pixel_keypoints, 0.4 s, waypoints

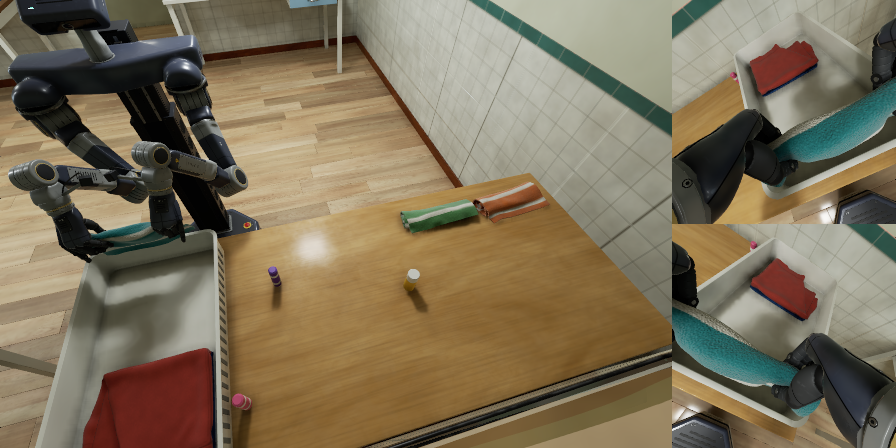R -665 59 868, 13 41 90, 26 86 -43, 8, tips 14 26 125, 21 49 125, 3 49 125, -13 48 122, -28 88 110. L -502 22 893, -20 48 85, -26 -86 43, 8, tips 18 -26 124, 20 -50 126, 2 -48 126, -13 -47 122, -28 -88 110. Base. Camera 1733, -1 -59 -80

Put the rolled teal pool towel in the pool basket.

R265545633296554617297563623t504536486i497480491m501491495r500499500l500501500 L340521627349537614349546620t501466487i499519491m503510495r500500500l500499500
